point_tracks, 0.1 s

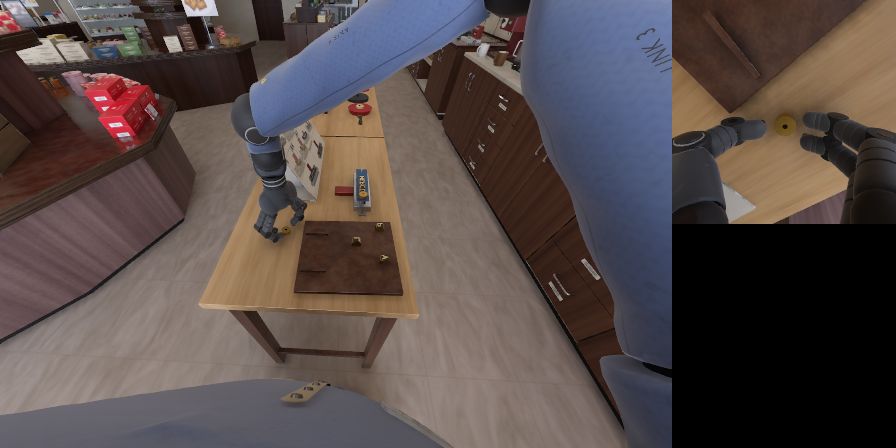R -157 16 707, 0 68 73, -68 54 -50, 40, tips 0 -32 158, 15 31 160, -15 31 160. Camera 1369, 0 -68 -74
0: (278.1, 199.5, 0.619)
1: (292.7, 223.1, 0.722)
2: (277.5, 233.6, 0.692)
3: (0.000, -0.032, 0.158)
4: (0.015, 0.031, 0.160)
5: (-0.015, 0.031, 0.160)

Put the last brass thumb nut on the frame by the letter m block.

0: (278.7, 202.0, 0.625)
1: (293.1, 225.0, 0.728)
2: (278.1, 235.5, 0.698)
4: (0.015, 0.030, 0.160)
